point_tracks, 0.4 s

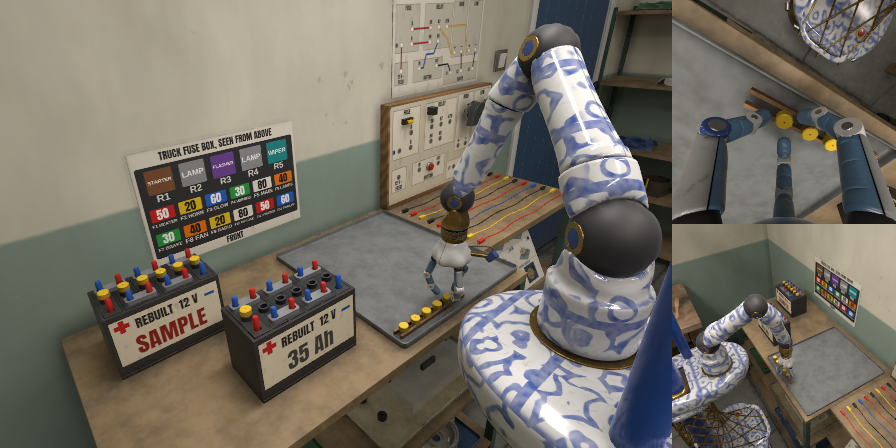R 278 166 1038, 4 89 44, -77 31 -56, 36, tips 0 -26 146, 23 13 147, -22 13 146. Base. Camera 666, -4 -89 -45
0: (451.3, 247.9, 0.985)
1: (454.1, 285.6, 1.053)
2: (440.1, 294.6, 1.022)
3: (0.000, -0.026, 0.146)
4: (0.023, 0.013, 0.147)
5: (-0.022, 0.013, 0.146)
base: (0.000, 0.000, 0.000)

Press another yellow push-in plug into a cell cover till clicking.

0: (450.9, 251.7, 0.989)
1: (453.7, 288.9, 1.058)
2: (439.8, 298.0, 1.027)
3: (0.000, -0.025, 0.146)
4: (0.021, 0.012, 0.147)
